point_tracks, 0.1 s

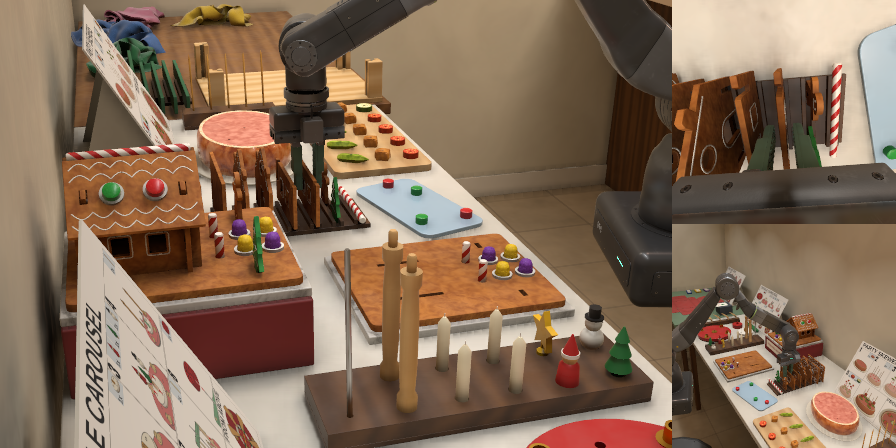R -45 -70 1423, 0 92 40, 97 -10 23, 20. Base. Camera 580, 0 -91 -40
0: (305.6, 107.1, 1.375)
1: (294.6, 180.7, 1.419)
2: (318.9, 178.4, 1.428)
base: (0.000, 0.000, 0.000)

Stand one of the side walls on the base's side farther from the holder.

0: (305.4, 107.4, 1.375)
1: (298.5, 180.6, 1.420)
2: (314.8, 179.0, 1.427)
